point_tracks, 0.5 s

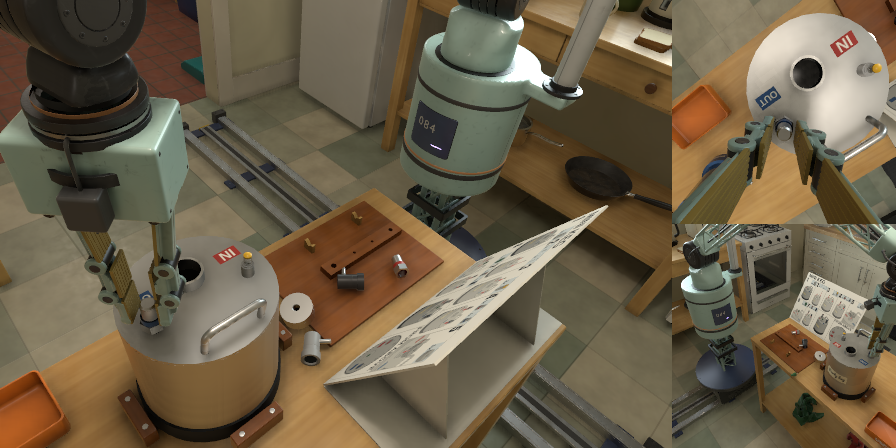R -214 87 556, -9 72 69, 100 7 5, 29. Camera 720, 9 -72 -69
0: (123.6, 223.9, 0.473)
1: (123.6, 298.9, 0.555)
2: (167.9, 301.6, 0.557)

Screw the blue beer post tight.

0: (123.7, 224.1, 0.473)
1: (125.7, 312.6, 0.542)
2: (165.1, 288.6, 0.570)
